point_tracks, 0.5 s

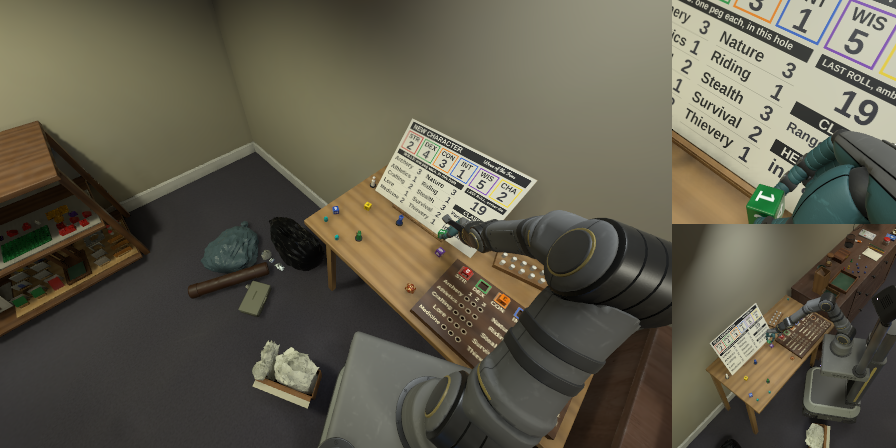R 336 30 778, -36 37 86, 68 -53 51, 9, tips 13 23 104, 13 53 105, 6 37 53. Base. Camera 1483, 0 -61 -80
0: (476.9, 217.8, 0.675)
1: (441.9, 235.5, 0.771)
2: (446.3, 230.2, 0.785)
3: (0.013, 0.023, 0.104)
4: (0.013, 0.053, 0.105)
5: (0.006, 0.037, 0.053)
base: (0.000, 0.000, 0.000)

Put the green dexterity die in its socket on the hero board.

0: (487.6, 217.1, 0.651)
1: (464.3, 246.7, 0.736)
2: (467.5, 243.2, 0.745)
3: (0.014, 0.035, 0.101)
4: (0.015, 0.043, 0.102)
5: (0.006, 0.037, 0.054)
